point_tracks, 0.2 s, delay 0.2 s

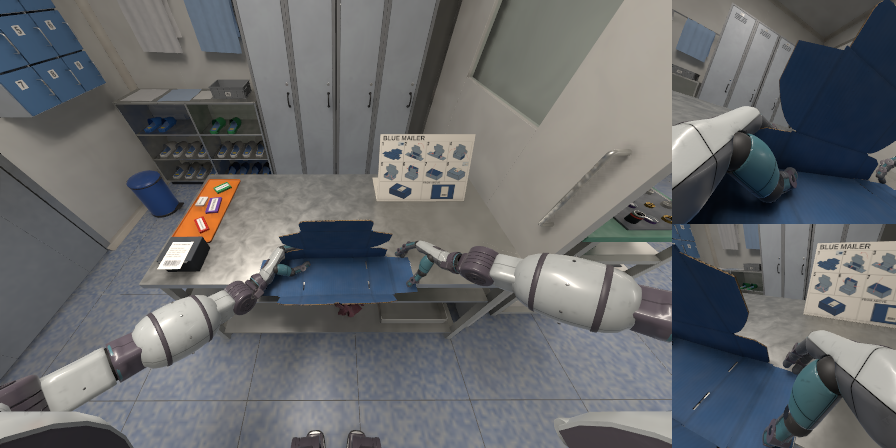R 251 156 810, -50 61 61, -10 -75 66, 99, tips 21 -2 154, 30 118 155, 6 116 154. L -115 135 842, 86 8 50, 9 95 -31, 23, tips 29 -42 150, 30 -84 153, 6 -86 153. Base. Head 0 48. Camera 1532, 0 -67 -74
0: (429.8, 248.2, 0.736)
1: (409.7, 281.2, 0.771)
2: (399.7, 252.3, 0.849)
3: (0.021, -0.002, 0.154)
4: (0.030, 0.118, 0.155)
5: (0.006, 0.116, 0.154)
10: (272.3, 258.9, 0.783)
11: (304.7, 264.6, 0.836)
12: (304.1, 253.1, 0.849)
13: (0.029, -0.042, 0.150)
14: (0.030, -0.084, 0.153)
15: (0.006, -0.086, 0.153)
base: (0.000, 0.000, 0.000)
head: (-0.001, 0.835)

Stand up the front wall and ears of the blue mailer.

0: (429.1, 249.2, 0.739)
1: (409.2, 282.1, 0.772)
2: (399.3, 253.9, 0.851)
5: (0.005, 0.112, 0.155)
10: (272.4, 259.0, 0.783)
11: (304.7, 264.5, 0.836)
12: (304.1, 253.4, 0.850)
13: (0.022, -0.038, 0.152)
14: (0.030, -0.080, 0.153)
15: (0.006, -0.080, 0.154)
head: (0.001, 0.835)
